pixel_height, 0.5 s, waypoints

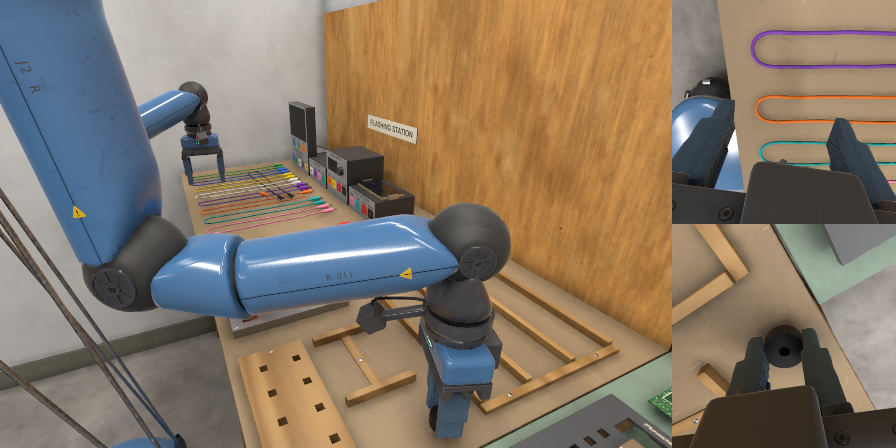R 118 390 316, 0 100 0, 5 0 -100, 29. L -375 328 1044, 0 100 0, 97 0 23, 76. Base. Camera 405, -1 42 91, 100 2 0

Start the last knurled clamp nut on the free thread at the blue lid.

R416368037500447500489 L206178077 B500500500
